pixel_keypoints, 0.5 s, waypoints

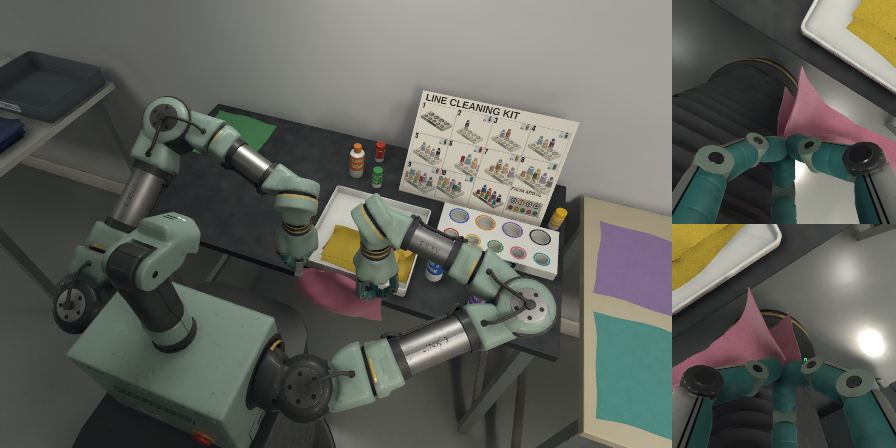R 87 150 943, 6 67 74, 15 73 -67, 0, tips 0 -11 145, 5 4 143, -6 4 143. L -91 97 989, -8 63 78, 77 -46 44, 0, tips 0 10 145, 5 -3 144, -6 -4 143. Base. Camera 946, 0 -65 -76

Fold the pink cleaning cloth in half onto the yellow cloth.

R544573529543616524544623529t500511494i489492492m510494493 L468538528470577525464584526t500490494i487508491m512507492
